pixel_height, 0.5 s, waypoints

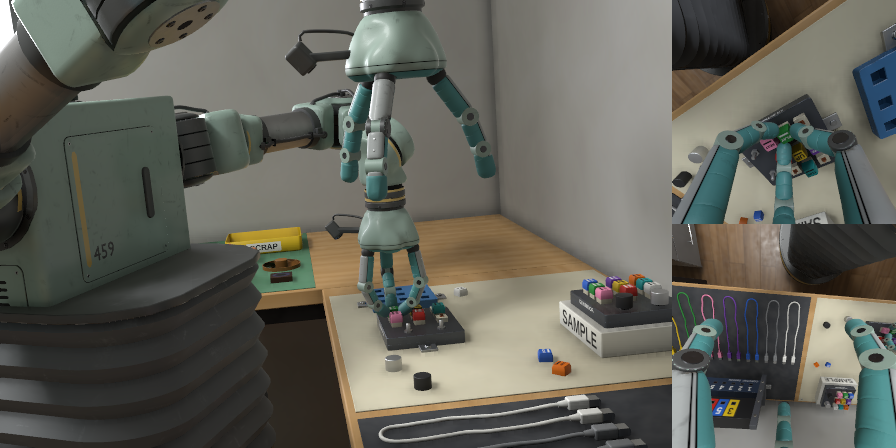R 58 88 727, 0 100 0, 37 0 93, 142, tips 0 -82 147, 71 41 147, -71 41 147. L 57 331 1096, 0 100 0, -6 0 100, 16, tips 0 16 146, 14 -7 146, -14 -8 146. Base. Camera 374, -2 18 98, 100 9 0

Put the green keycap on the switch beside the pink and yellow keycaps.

R403172286500500500500 L392304044500500500502t500502500i501499500m498499500 B500500500
